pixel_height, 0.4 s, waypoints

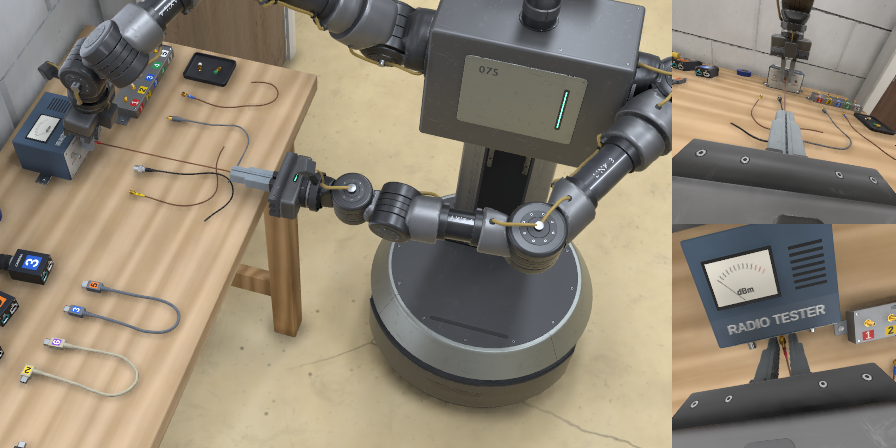R -434 1306 1171, -19 97 14, 28 -8 95, 14. L -166 1311 1092, -96 1 27, 27 1 96, 0. Camera 1358, 0 80 60, 100 0 0

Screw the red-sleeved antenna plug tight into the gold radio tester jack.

R090139050518499497490 L237174047500500500503
